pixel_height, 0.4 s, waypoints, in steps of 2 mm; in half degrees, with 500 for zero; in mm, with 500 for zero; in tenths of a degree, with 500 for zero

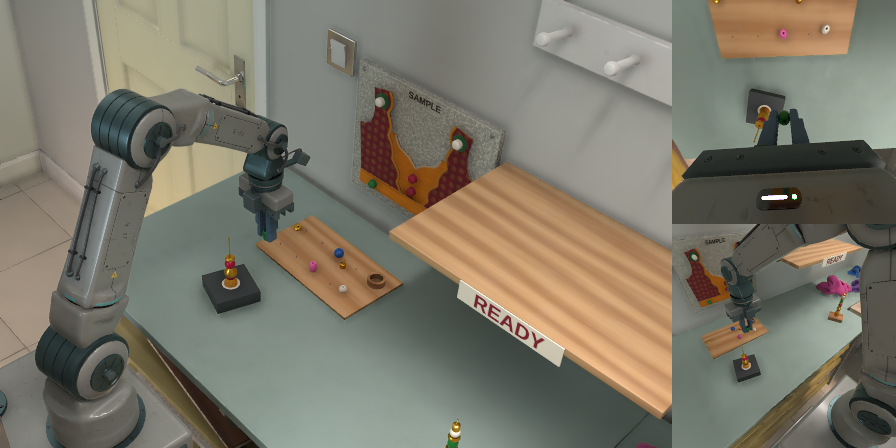R -92 1064 1304, 1 100 1, 70 0 -71, 16. Base. Camera 2101, 3 62 78, 100 -4 0

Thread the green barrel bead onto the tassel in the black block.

R234225522501502501484 B500500500
